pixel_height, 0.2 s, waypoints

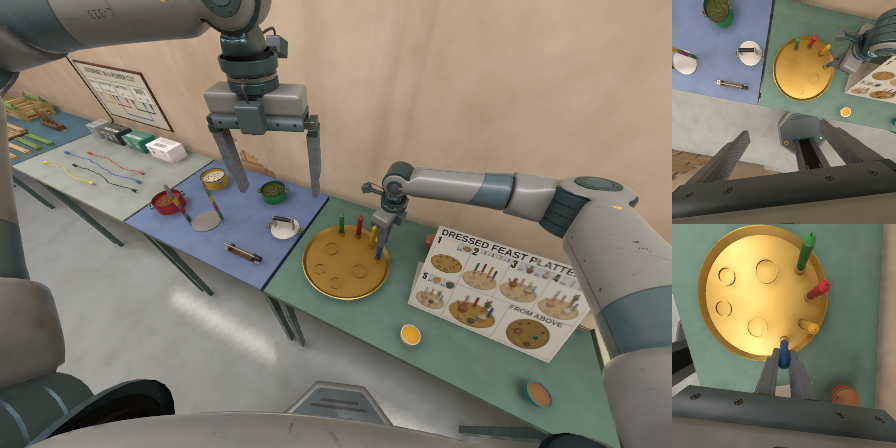R 159 608 461, -1 100 0, 65 0 76, 17. L -107 268 332, 0 100 0, 99 0 -10, 128. Base. Camera 739, 0 75 66, 100 0 0

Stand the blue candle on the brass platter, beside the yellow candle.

R381241124500500499483 L278185471500500500500 B500500500
